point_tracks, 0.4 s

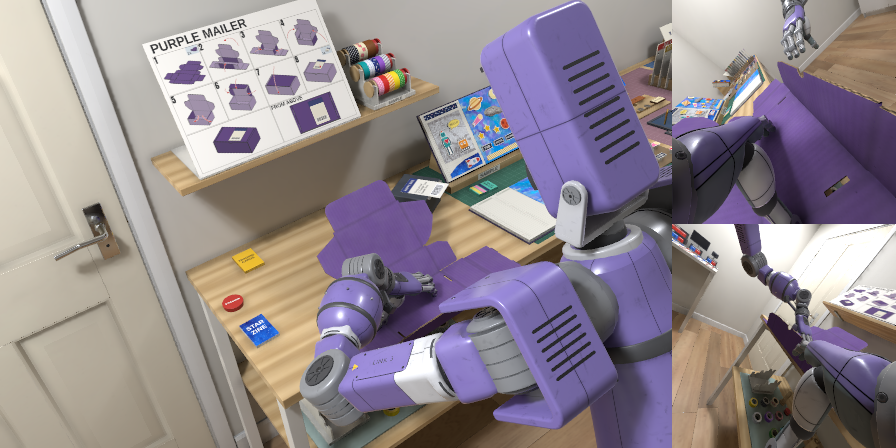R 467 187 1289, -29 78 56, -96 -25 -16, 96, tips 16 -36 106, 21 130 107, 4 131 108, -13 131 104. L 157 204 1339, 4 73 68, -81 42 -40, 96, tips 15 37 105, 21 -129 107, 4 -130 108, -12 -131 104. Base. Camera 1736, -12 -82 -56
0: (576.1, 268.1, 1.222)
1: (571.1, 314.0, 1.298)
2: (523.7, 302.1, 1.280)
3: (0.016, -0.036, 0.106)
4: (0.021, 0.130, 0.107)
5: (0.004, 0.131, 0.108)
6: (-0.013, 0.131, 0.104)
10: (406.0, 276.9, 1.257)
11: (384.0, 324.5, 1.315)
12: (423.0, 300.2, 1.362)
13: (0.015, 0.037, 0.105)
14: (0.021, -0.129, 0.107)
15: (0.004, -0.130, 0.108)
16: (-0.012, -0.131, 0.104)
base: (0.000, 0.000, 0.000)

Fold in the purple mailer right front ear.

0: (554.4, 255.1, 1.235)
1: (570.3, 294.7, 1.307)
2: (519.7, 300.3, 1.300)
3: (0.015, -0.036, 0.106)
6: (-0.013, 0.131, 0.105)
10: (406.2, 280.3, 1.261)
11: (383.9, 327.8, 1.318)
12: (423.0, 304.0, 1.365)
13: (0.016, 0.032, 0.109)
14: (0.022, -0.129, 0.108)
15: (0.006, -0.124, 0.111)
16: (-0.012, -0.132, 0.104)
